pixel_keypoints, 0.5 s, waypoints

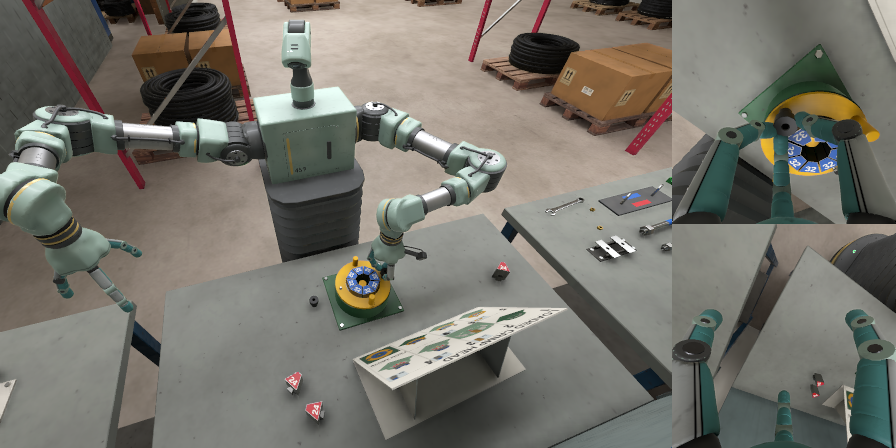R -479 125 638, 0 69 73, 95 -22 20, 142, tips 0 -82 147, 71 41 147, -71 41 147. L 144 139 902, 0 68 73, 14 73 -67, 18, tips 0 22 147, 6 -14 144, -10 -10 144. Base. Camera 1702, 0 -69 -73

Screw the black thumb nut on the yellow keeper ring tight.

R240533500233601500316571500 L552530500548577497545557503t500504500i502499500m497499500 B500500500
